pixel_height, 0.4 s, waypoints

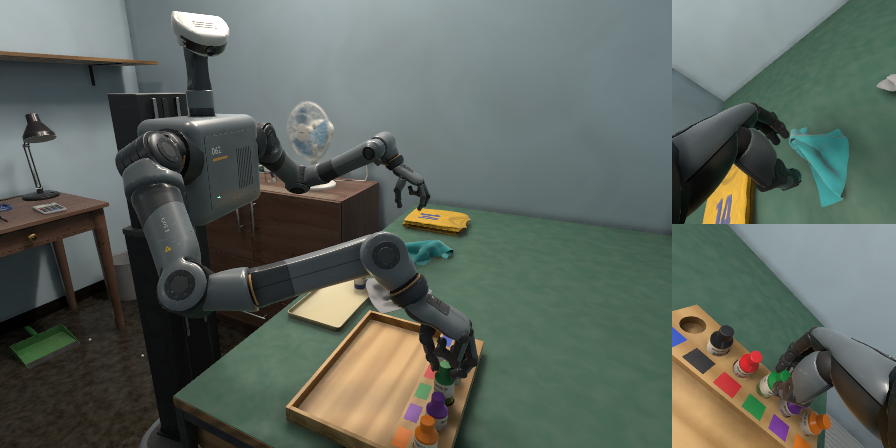R 185 443 550, 3 100 -7, 93 -5 -37, 13, tips 17 31 123, 25 60 124, 6 62 125, -14 43 56. L 246 366 1256, 0 100 0, -94 0 34, 50, tips 17 -13 123, 27 -80 125, 6 -80 124, -13 -40 66. Base. Camera 536, 0 33 95, 100 0 0

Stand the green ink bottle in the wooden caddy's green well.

R444370081500500500487t500506498i500497499m500496498r500500500 L409204170500500500501t500501500i500500500m500500500r500500501 B500500501
